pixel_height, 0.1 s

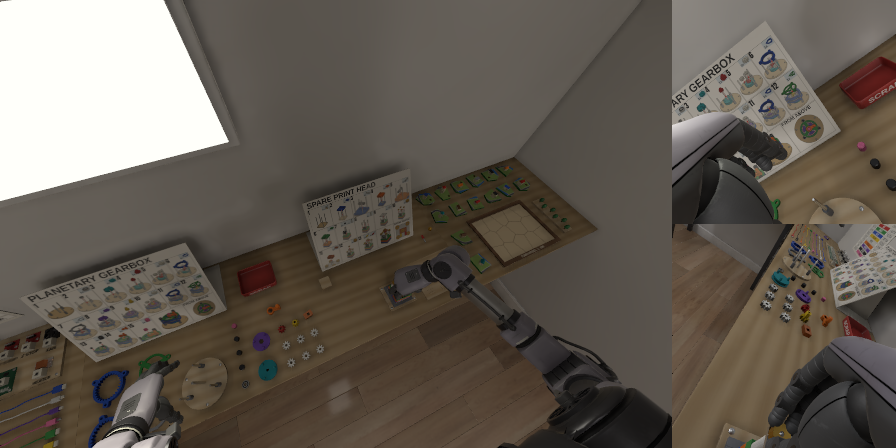R 221 807 227, 0 100 0, -98 0 -21, 8, tips 14 35 123, 21 57 124, 5 59 125, -12 43 55, -28 40 51. L -380 690 -34, 0 100 0, 47 0 -88, 96, tips 15 12 123, 26 -105 124, 5 -106 125, -16 -106 122, -40 -102 103. Base. Head -28 58. Camera 910, 0 85 53, 100 0 0

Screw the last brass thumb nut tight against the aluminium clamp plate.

R401293103500520500492t504524490i499489495m500487494r500500500l500500500 L173390220 B500500500
